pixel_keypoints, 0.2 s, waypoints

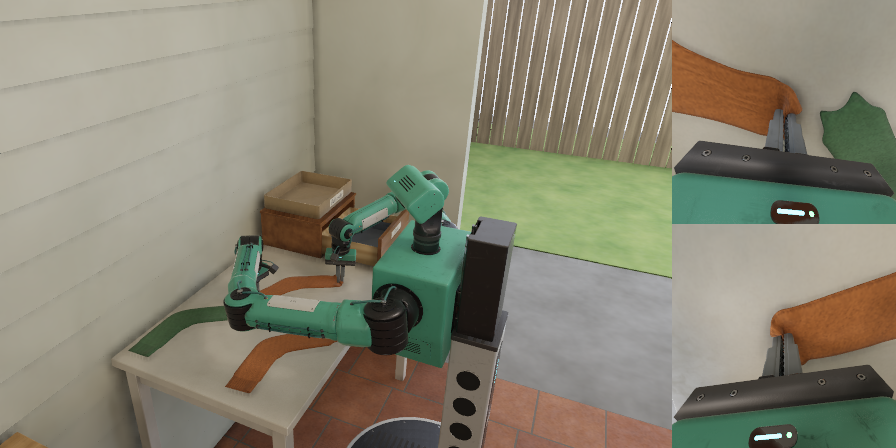R 16 207 1969, -1 90 44, -100 -5 7, 3. L -289 261 1857, 0 90 44, -61 35 -71, 4. Base. Camera 1067, 1 -90 -44

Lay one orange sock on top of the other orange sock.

R503540501504582501501581501 L417564503418609504421607500 B500500500
